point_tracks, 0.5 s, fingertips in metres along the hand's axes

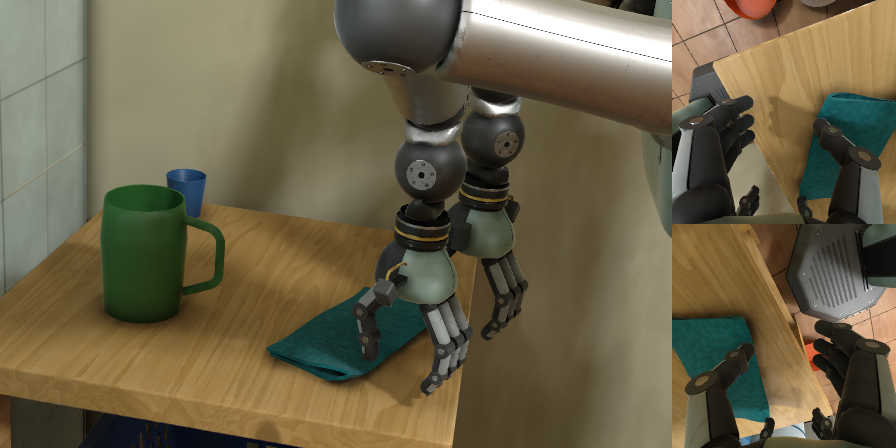R 165 110 1332, -9 93 36, 84 27 -47, 69, tips 0 -44 145, 23 43 147, 0 42 146, -23 42 147. L 78 156 1195, -10 93 35, -84 -27 46, 69, tips 0 44 145, 23 -43 147, 0 -43 147, -23 -43 147. Camera 615, 9 -93 -36
0: (477.9, 222.1, 1.288)
1: (433.5, 298.7, 1.353)
2: (496.2, 320.4, 1.311)
3 thumb: (0.000, -0.044, 0.145)
4 index: (0.023, 0.043, 0.147)
5 middle: (0.000, 0.042, 0.146)
6 ring: (-0.023, 0.042, 0.147)
10: (416.2, 262.8, 1.153)
11: (369.6, 346.5, 1.216)
12: (437.8, 371.9, 1.174)
13 thumb: (0.000, 0.044, 0.145)
14 index: (0.023, -0.043, 0.147)
15 middle: (0.000, -0.043, 0.147)
16 ring: (-0.023, -0.043, 0.147)

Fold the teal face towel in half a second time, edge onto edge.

0: (446.3, 187.0, 1.294)
1: (398.9, 269.9, 1.342)
2: (468.0, 282.6, 1.326)
3 thumb: (0.000, -0.045, 0.145)
5 middle: (0.000, 0.043, 0.146)
6 ring: (-0.023, 0.043, 0.147)
10: (427.3, 235.9, 1.138)
11: (376.1, 325.0, 1.193)
12: (453.9, 339.2, 1.178)
